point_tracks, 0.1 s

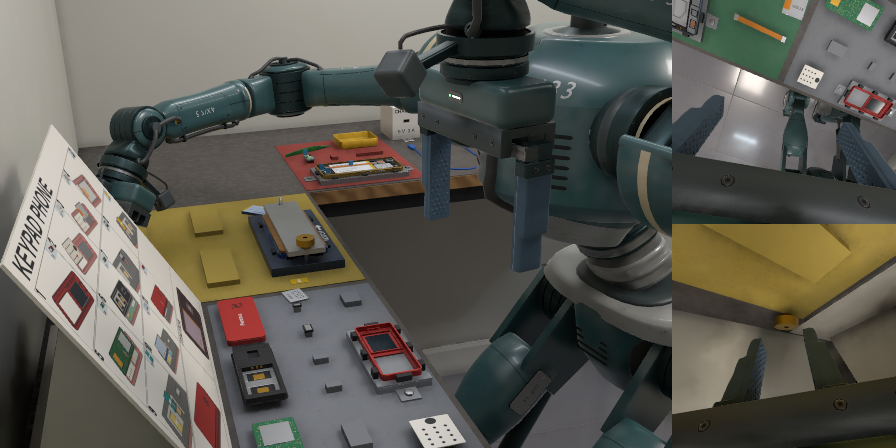R -337 58 1039, -27 93 -25, 89 14 -43, 37. L 112 2 606, 3 93 36, -42 -32 85, 110. Base. Camera 475, -3 -93 -37
0: (116.1, 184.4, 1.070)
1: (70.4, 262.4, 1.052)
2: (102.3, 269.3, 1.027)
10: (482.8, 73.5, 0.562)
11: (433.0, 201.6, 0.661)
12: (529.1, 255.2, 0.551)
base: (0.000, 0.000, 0.000)

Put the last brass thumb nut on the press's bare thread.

0: (115.5, 188.3, 1.069)
1: (69.7, 266.4, 1.051)
2: (101.5, 273.4, 1.027)
10: (482.9, 73.4, 0.562)
11: (433.1, 201.4, 0.661)
12: (529.2, 255.0, 0.551)
